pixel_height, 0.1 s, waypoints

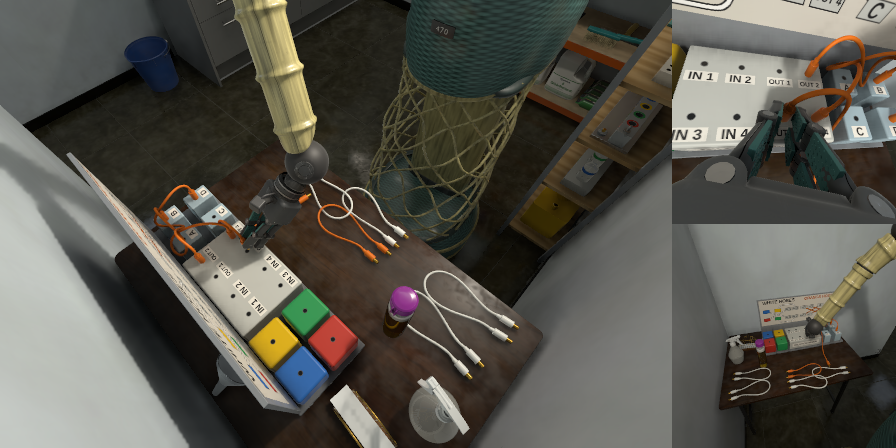R -216 678 367, -60 73 -33, -49 -1 87, 15. Base. Camera 801, -3 86 51, 100 4 0

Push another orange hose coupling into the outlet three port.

R252236123500500500485 B500500500
